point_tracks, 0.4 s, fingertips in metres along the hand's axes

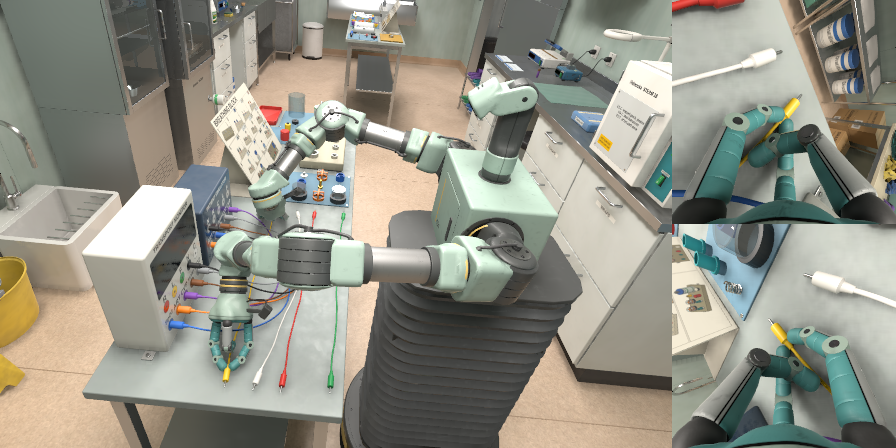R -200 -39 1321, -5 18 98, -6 98 -18, 21, tips 0 28 102, 13 6 146, -12 6 145. L -227 296 852, -4 99 -15, 6 -15 -99, 15, tips 0 -29 103, 9 -3 144, -9 -2 145. Base. Camera 1614, 7 -81 -58
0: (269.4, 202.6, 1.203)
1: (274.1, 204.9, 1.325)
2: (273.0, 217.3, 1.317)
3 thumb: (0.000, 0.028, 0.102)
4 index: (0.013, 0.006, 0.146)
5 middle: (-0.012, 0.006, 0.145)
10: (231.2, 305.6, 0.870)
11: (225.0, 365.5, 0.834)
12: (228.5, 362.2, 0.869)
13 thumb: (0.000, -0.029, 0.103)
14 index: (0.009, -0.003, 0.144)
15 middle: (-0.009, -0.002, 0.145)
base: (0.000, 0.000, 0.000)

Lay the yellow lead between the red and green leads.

0: (269.6, 203.0, 1.205)
1: (274.5, 203.6, 1.328)
2: (273.1, 219.5, 1.318)
3 thumb: (0.000, 0.029, 0.102)
4 index: (0.017, 0.015, 0.149)
5 middle: (-0.019, 0.013, 0.150)
10: (231.3, 305.3, 0.870)
11: (225.9, 364.4, 0.842)
12: (227.9, 362.5, 0.862)
14 index: (-0.003, -0.002, 0.139)
15 middle: (0.004, -0.002, 0.139)
